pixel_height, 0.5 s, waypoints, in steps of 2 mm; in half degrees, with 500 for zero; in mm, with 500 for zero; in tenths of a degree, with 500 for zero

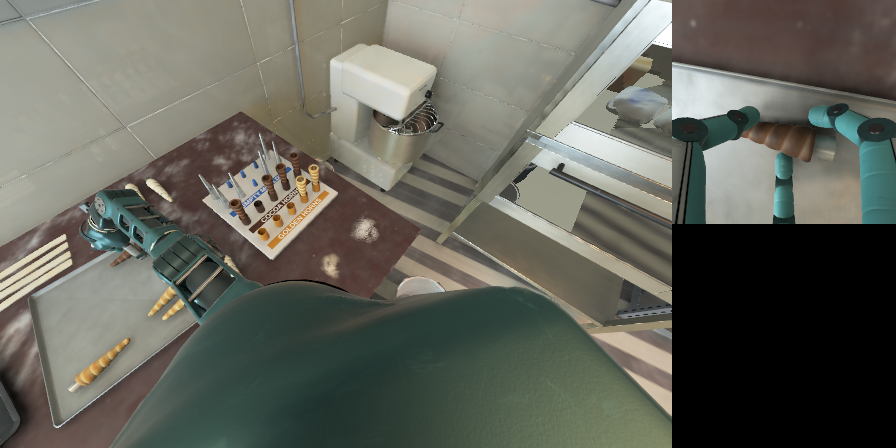R -619 624 285, -27 96 6, 90 23 37, 54, tips 0 -35 152, 31 18 152, -31 18 152. Base. Camera 1432, 0 86 50, 100 0 0

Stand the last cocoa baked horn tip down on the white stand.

R133246403500500500473t500512498i487492497m514492497 B500500500
